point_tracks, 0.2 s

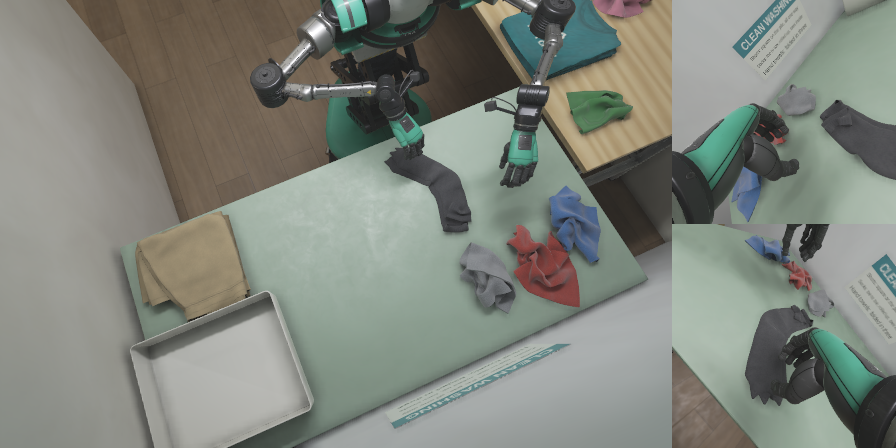R 225 -246 1240, 4 30 95, 69 68 -24, 34, tips 15 22 124, 21 71 125, 4 71 125, -12 72 122, -28 74 109. L 479 -144 1139, 0 48 88, 8 -87 48, 45, tips 15 -17 125, 21 -77 125, 4 -76 125, -12 -77 122, -28 -79 110. Base. Camera 1206, -2 -29 -96
0: (413.0, 123.1, 1.126)
1: (401.0, 138.4, 1.247)
2: (413.7, 149.4, 1.234)
3: (0.015, 0.022, 0.124)
4: (0.021, 0.071, 0.125)
5: (0.004, 0.071, 0.125)
6: (-0.012, 0.072, 0.122)
7: (-0.028, 0.074, 0.109)
10: (520.0, 145.0, 1.034)
11: (501.7, 163.4, 1.154)
12: (504.5, 181.9, 1.123)
13: (0.015, -0.017, 0.125)
14: (0.021, -0.077, 0.125)
15: (0.004, -0.076, 0.125)
16: (-0.012, -0.077, 0.122)
17: (-0.028, -0.079, 0.110)
base: (0.000, 0.000, 0.000)

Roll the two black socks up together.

0: (413.6, 121.6, 1.130)
1: (401.9, 137.1, 1.251)
2: (414.5, 148.2, 1.237)
6: (-0.012, 0.071, 0.122)
10: (531.4, 132.3, 1.038)
11: (512.0, 151.2, 1.159)
12: (514.3, 169.6, 1.129)
14: (0.021, -0.076, 0.125)
17: (-0.027, -0.079, 0.110)
